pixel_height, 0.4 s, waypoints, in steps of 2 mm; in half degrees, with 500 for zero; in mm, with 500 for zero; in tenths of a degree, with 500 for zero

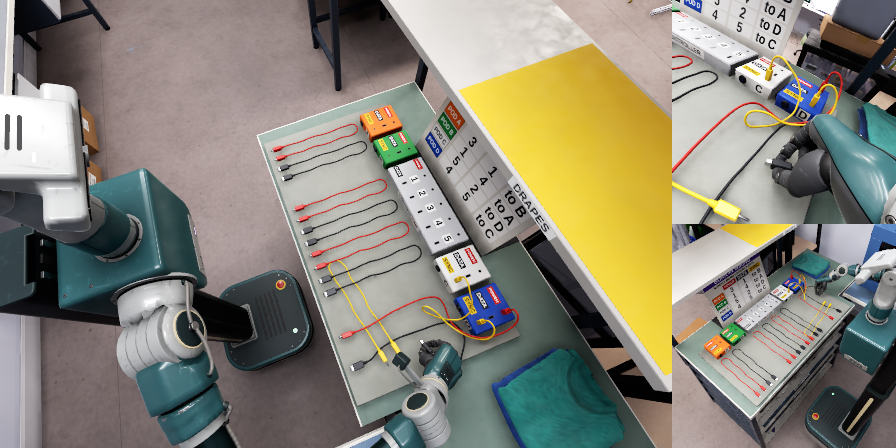R 184 859 14, -14 95 29, 85 -4 53, 0, tips 14 36 124, 17 56 126, 6 45 63, -10 43 56, -22 42 51. Base. Camera 1723, -5 92 38, 100 5 0

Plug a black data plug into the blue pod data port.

R423347423501497501501t503517494i502484493m500500500r500500500l500500500 B500500500
